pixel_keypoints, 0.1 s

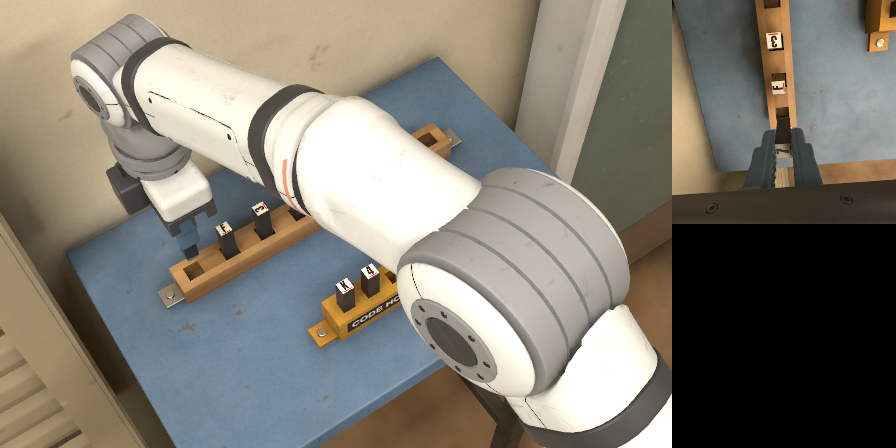R -152 4 892, 4 55 83, 55 68 -48, 13. Camera 854, -4 -55 -84

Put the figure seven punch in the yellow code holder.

R351359461368469462379490468
